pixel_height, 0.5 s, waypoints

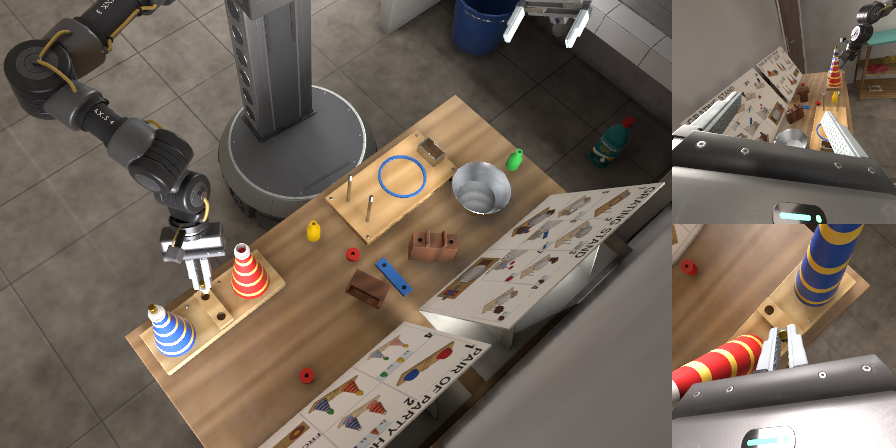R -227 1092 402, 6 87 -48, -99 0 -12, 11. L 407 853 811, -48 14 -86, -76 43 49, 110. Camera 1190, 3 90 44, 100 -3 0

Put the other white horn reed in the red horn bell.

R212246203500482500489 L538036337
